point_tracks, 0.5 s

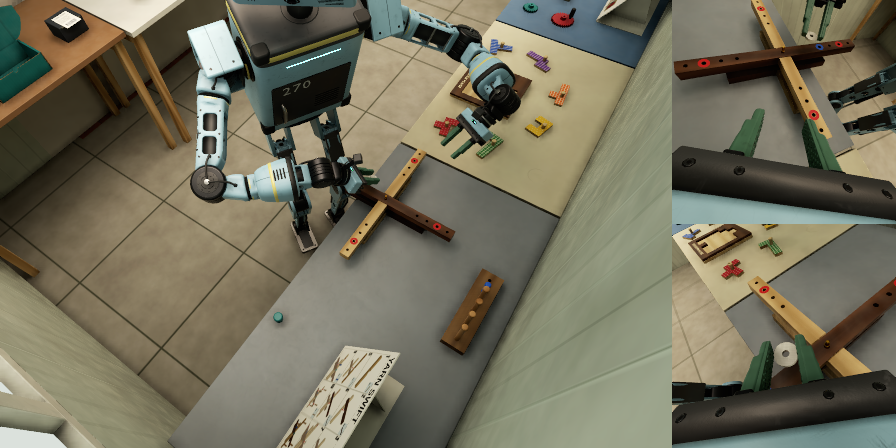R 115 -149 1377, 76 -2 65, 43 76 -48, 28. L 358 -237 1369, -67 62 41, -42 -77 47, 48. Base. Camera 1240, -4 -50 -86
0: (343.0, 173.8, 1.299)
1: (368.0, 170.4, 1.389)
2: (375.1, 181.2, 1.366)
10: (479.7, 120.3, 1.320)
11: (443.2, 140.3, 1.385)
12: (455.0, 155.2, 1.353)
base: (0.000, 0.000, 0.000)

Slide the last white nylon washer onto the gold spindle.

0: (348.2, 179.1, 1.295)
1: (373.3, 175.9, 1.383)
2: (379.8, 185.8, 1.362)
10: (479.8, 120.4, 1.320)
11: (443.2, 140.3, 1.386)
12: (455.0, 155.2, 1.353)
